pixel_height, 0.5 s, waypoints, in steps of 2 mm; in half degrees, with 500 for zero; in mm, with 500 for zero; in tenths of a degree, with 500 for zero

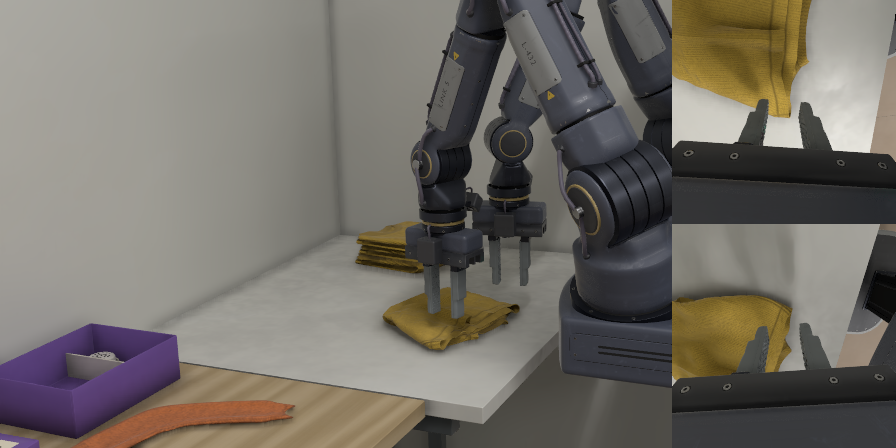R 254 518 1734, 0 100 0, 94 0 -33, 33. L 137 520 1600, 0 100 0, 75 0 -67, 33. Base. Camera 1362, -1 23 97, 100 5 0

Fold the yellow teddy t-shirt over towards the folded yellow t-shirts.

R509276422500381500500 L437313416500500500496
